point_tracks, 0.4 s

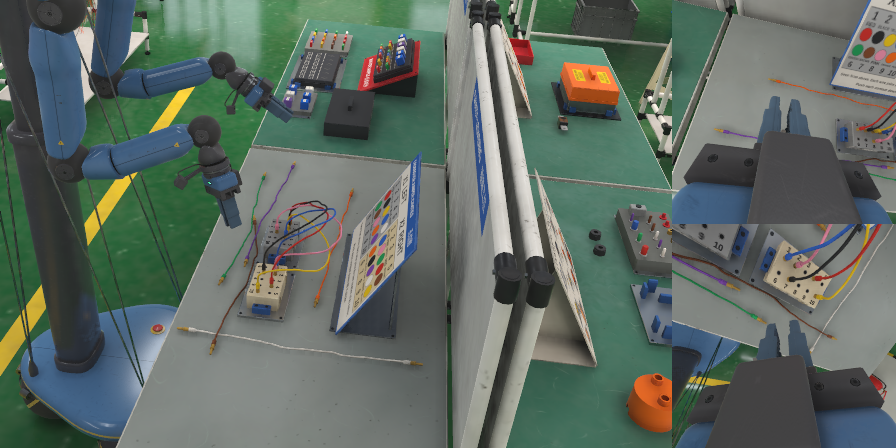R -244 -7 1776, 23 90 38, 53 21 -82, 15. L -138 -306 2111, 78 56 28, -11 56 -82, 12. Base. Camera 1189, 6 -83 -56
0: (216.8, 173.1, 1.731)
1: (228.4, 218.3, 1.791)
2: (234.8, 221.4, 1.762)
10: (251.4, 87.8, 2.077)
11: (285.0, 116.6, 2.097)
12: (286.8, 111.6, 2.124)
base: (0.000, 0.000, 0.000)

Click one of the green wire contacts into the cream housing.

0: (223.1, 175.1, 1.758)
1: (223.3, 222.9, 1.805)
2: (232.5, 225.4, 1.781)
